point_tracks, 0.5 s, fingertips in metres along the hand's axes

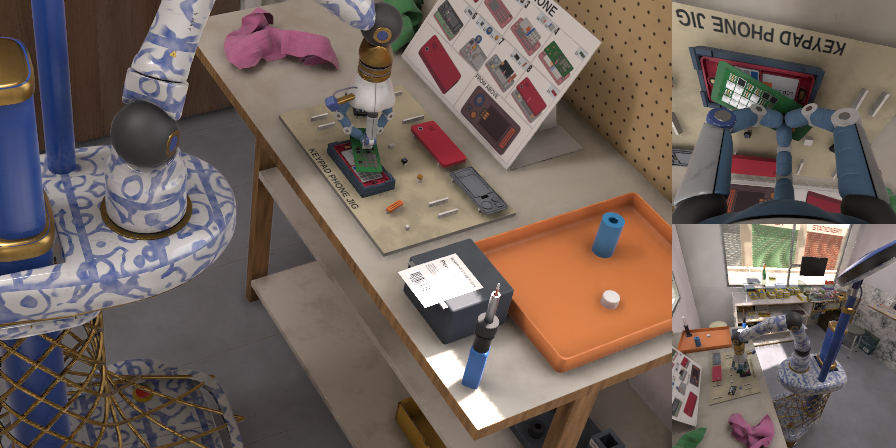R 52 -157 2090, -11 74 67, -13 -67 73, 5, tips 0 -10 133, 9 5 133, -9 5 133. Base. Camera 1351, 10 -73 -68
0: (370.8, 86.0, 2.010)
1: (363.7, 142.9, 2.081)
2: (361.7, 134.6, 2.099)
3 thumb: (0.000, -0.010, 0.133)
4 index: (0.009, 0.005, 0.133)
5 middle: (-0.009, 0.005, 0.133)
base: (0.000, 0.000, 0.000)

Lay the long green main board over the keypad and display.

0: (364.2, 92.4, 1.995)
1: (358.5, 148.5, 2.069)
2: (353.4, 142.1, 2.081)
3 thumb: (0.000, -0.005, 0.130)
4 index: (0.003, 0.001, 0.128)
5 middle: (-0.002, 0.001, 0.128)
